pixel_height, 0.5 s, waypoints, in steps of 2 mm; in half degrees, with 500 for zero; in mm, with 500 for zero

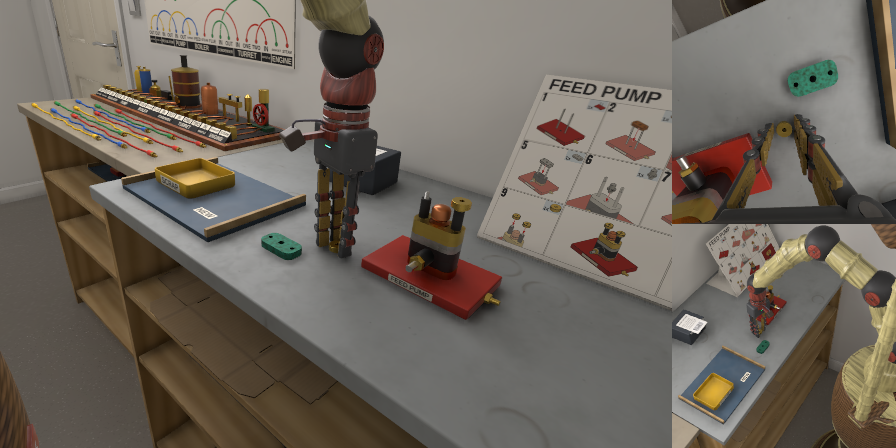R 20 310 569, 0 100 0, -52 0 85, 33. Camera 1194, 3 45 89, 100 -6 0

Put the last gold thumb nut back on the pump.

R337237442500500500467
